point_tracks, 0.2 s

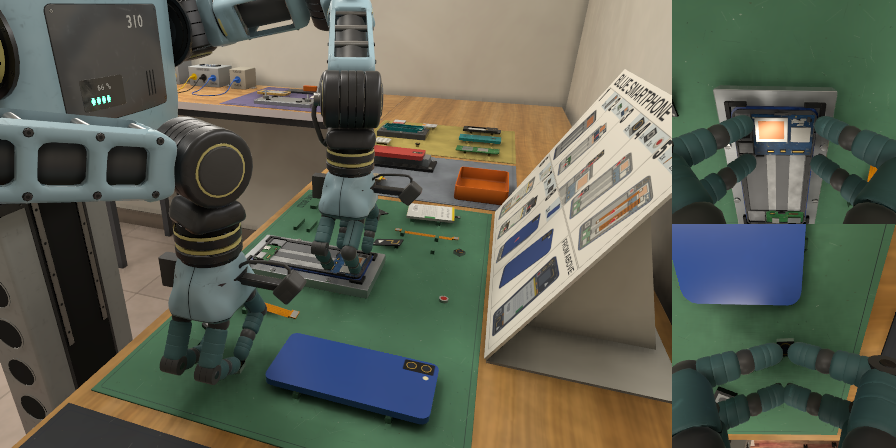R -118 147 495, -2 91 42, -29 40 -87, 3, tips 19 -8 109, 19 11 110, -19 6 107, -19 -6 107. L 16 53 658, -1 91 42, -31 40 -86, 45, tips 19 30 114, 19 -31 115, -19 -31 115, -19 30 114. Base. Camera 349, 2 -91 -42
0: (210.5, 264.4, 0.445)
1: (226.7, 358.3, 0.505)
2: (215.7, 372.9, 0.485)
3: (0.019, -0.008, 0.109)
4: (0.019, 0.011, 0.110)
5: (-0.019, 0.006, 0.107)
6: (-0.019, -0.006, 0.107)
10: (348.8, 179.1, 0.607)
11: (339.9, 273.0, 0.630)
12: (353.4, 250.7, 0.686)
13: (0.019, 0.030, 0.114)
14: (0.019, -0.031, 0.115)
15: (-0.019, -0.031, 0.115)
16: (-0.019, 0.030, 0.114)
base: (0.000, 0.000, 0.000)

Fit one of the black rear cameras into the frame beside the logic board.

0: (210.0, 252.6, 0.440)
1: (225.7, 349.6, 0.499)
2: (215.8, 362.4, 0.481)
3: (0.019, -0.003, 0.105)
4: (0.019, 0.001, 0.103)
5: (-0.019, 0.000, 0.103)
6: (-0.019, -0.001, 0.104)
10: (348.8, 179.0, 0.607)
11: (340.0, 272.9, 0.630)
12: (353.4, 250.8, 0.686)
15: (-0.019, -0.030, 0.114)
16: (-0.019, 0.031, 0.114)
